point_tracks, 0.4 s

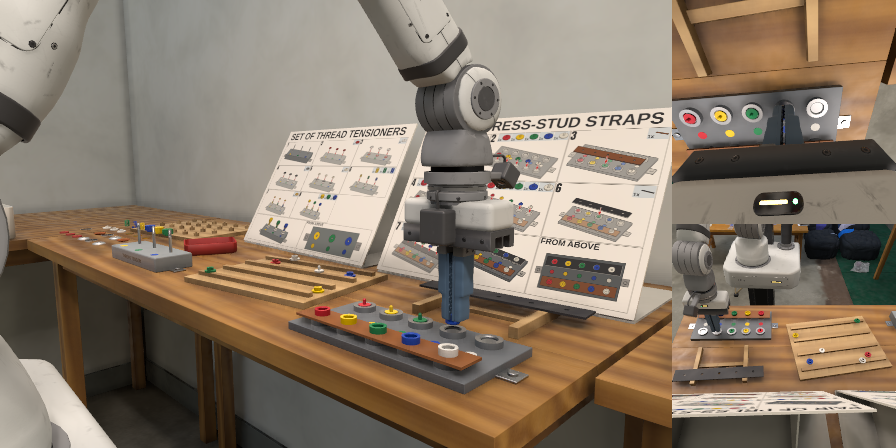R 132 93 587, 2 99 13, 68 8 -73, 3. Camera 212, -2 -99 -13
0: (455.8, 199.2, 0.571)
1: (445.9, 305.4, 0.595)
2: (463.2, 309.5, 0.578)

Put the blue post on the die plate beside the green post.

0: (455.8, 207.7, 0.572)
1: (447.0, 313.6, 0.595)
2: (462.3, 317.4, 0.581)
